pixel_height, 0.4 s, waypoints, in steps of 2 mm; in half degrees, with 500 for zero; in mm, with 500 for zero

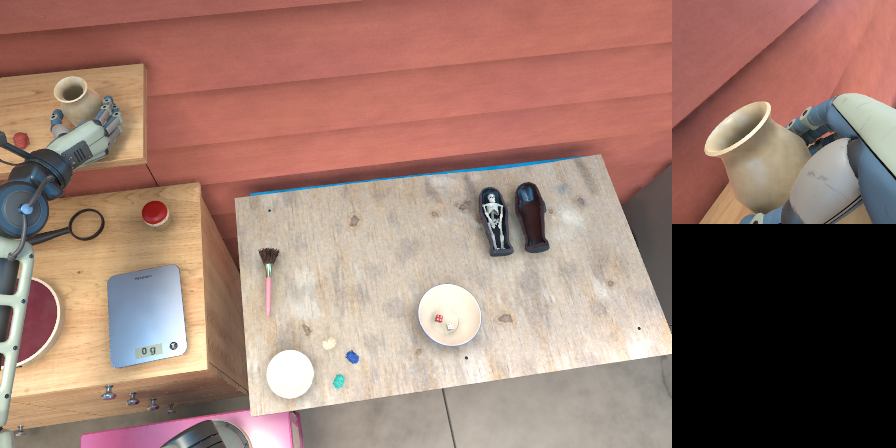R -396 707 503, -30 33 89, 95 2 32, 66, tips 14 2 104, 17 81 106, 3 80 106, -11 78 103, -23 75 91. Camera 2026, 2 92 40, 100 -2 0

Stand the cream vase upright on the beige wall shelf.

R083111660501500501515t499487499i500509498m500510499r500512500l500512494
